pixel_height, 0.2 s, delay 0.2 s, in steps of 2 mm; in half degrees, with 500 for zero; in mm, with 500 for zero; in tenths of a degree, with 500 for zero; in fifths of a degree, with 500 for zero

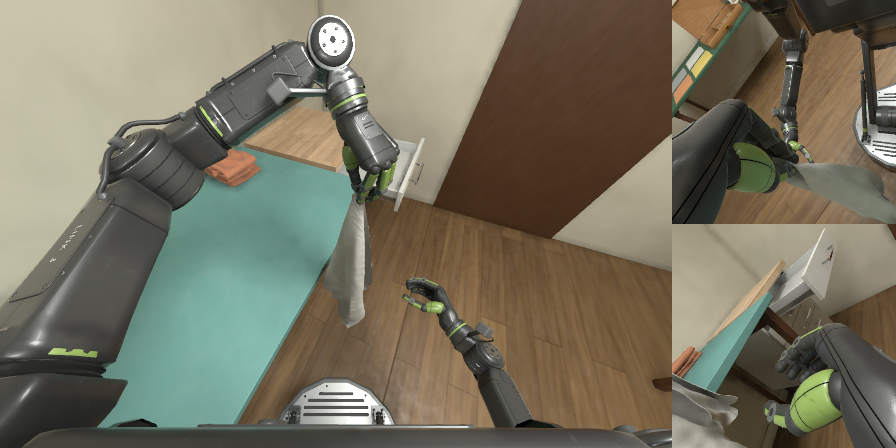R 213 616 295, -90 14 42, 42 0 91, 33, tips 15 23 124, 21 71 126, 4 71 125, -12 71 121, -27 73 109. L 47 270 312, 0 100 0, -65 1 76, 0, tips 13 -41 124, 21 -49 125, 4 -51 128, -13 -47 122, -28 -49 109. Base. Head 0 48. Camera 1403, 0 74 67, 100 0 0

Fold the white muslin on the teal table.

R403286394500501499500t500500500i501501500m500501501l500500500 L361195567t505482493i499509496m501509495r500500500l500499500 B500500500
